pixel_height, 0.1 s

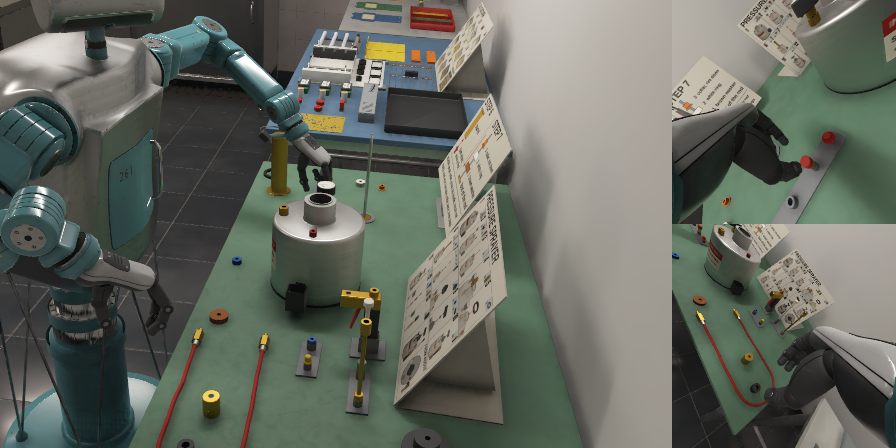R -257 631 814, 0 100 0, 94 0 34, 40, tips 15 19 124, 21 74 125, 4 74 125. L -4 771 1592, 4 100 -2, -89 4 45, 19, tips 15 -23 124, 15 -70 125, 7 -43 74. Base. Camera 868, 3 48 88, 100 -6 0

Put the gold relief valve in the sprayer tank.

R131325237500500500499t500500500i500500500m500500500 L314188095500498500501t500500500i500500500m500500499
